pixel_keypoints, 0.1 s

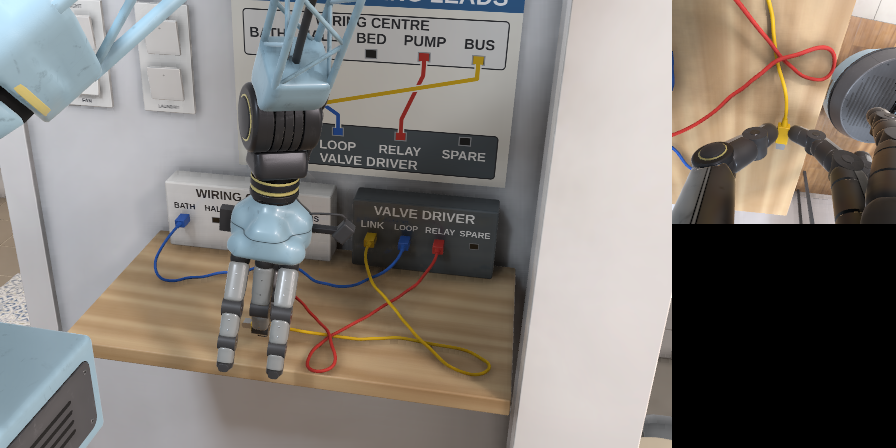R -93 120 1069, -10 88 46, -11 45 -89, 11, tips 0 -19 176, 30 104 172, 0 15 178, -30 103 173. Camera 626, 1 -90 -44

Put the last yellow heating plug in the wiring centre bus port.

R432531460428647458423660467t500510496i500491504m500486494r500494502
